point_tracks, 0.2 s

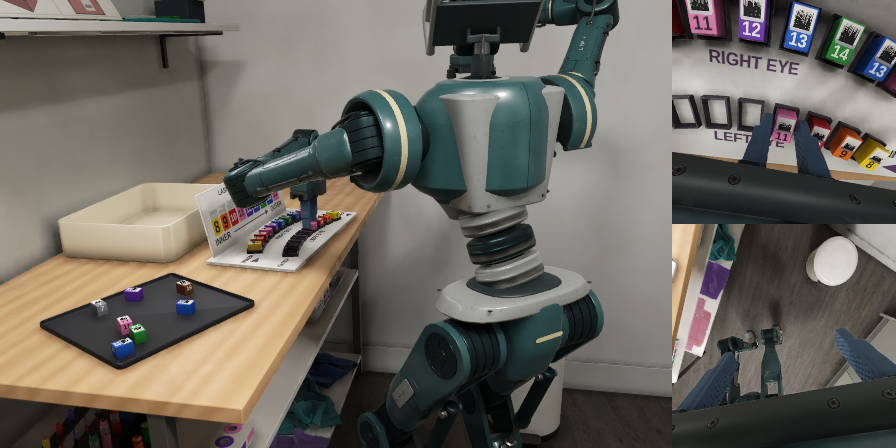R 356 -326 1625, 4 96 29, 89 -17 43, 110. L -68 -5 1588, 4 95 29, 41 -28 87, 25. Base. Camera 1314, -4 -96 -29
0: (471.1, 52.5, 1.590)
1: (450.0, 101.6, 1.597)
2: (489.0, 97.6, 1.653)
10: (306.5, 175.6, 1.552)
11: (312.6, 218.6, 1.607)
12: (304.8, 223.5, 1.568)
base: (0.000, 0.000, 0.000)

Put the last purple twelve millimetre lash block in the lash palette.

0: (471.1, 52.5, 1.590)
1: (450.0, 101.6, 1.597)
2: (488.9, 97.6, 1.653)
10: (306.3, 172.7, 1.550)
11: (313.3, 215.4, 1.609)
12: (303.8, 221.2, 1.562)
